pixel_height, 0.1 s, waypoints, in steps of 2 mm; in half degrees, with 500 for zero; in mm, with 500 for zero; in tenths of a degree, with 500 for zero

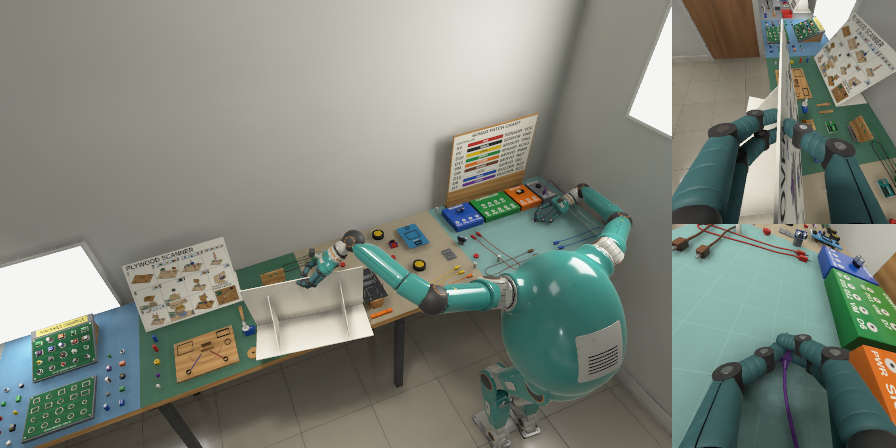R 880 1466 1622, -83 51 -20, -41 -34 85, 0, tips 0 -7 144, 12 0 143, -12 14 147. L -207 1089 968, -78 62 -11, -15 -2 99, 0, tips 0 6 144, 12 -10 145, -12 -5 146. Base. Camera 2305, -6 66 75, 100 8 0

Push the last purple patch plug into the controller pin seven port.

R539215428t500528481i500483490m500471485 L301279609499500500501t500474483i500519490m500528482 B500500500
